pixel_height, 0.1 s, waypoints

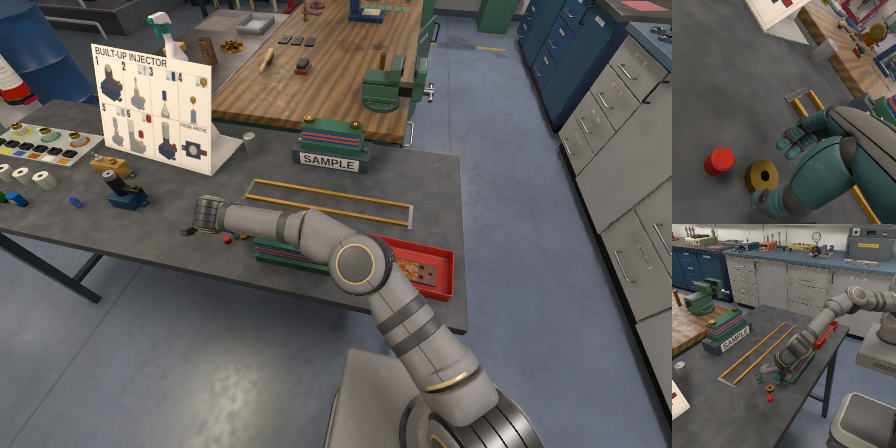R -254 610 459, 0 100 1, -4 -1 100, 44, tips 13 11 104, 18 68 105, 3 68 105. Base. Head 13 52. Camera 647, 0 79 61, 100 0 0

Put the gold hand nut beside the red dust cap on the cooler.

R240228035500500500500t499499500i500500500m500500500 B501500500 E501500
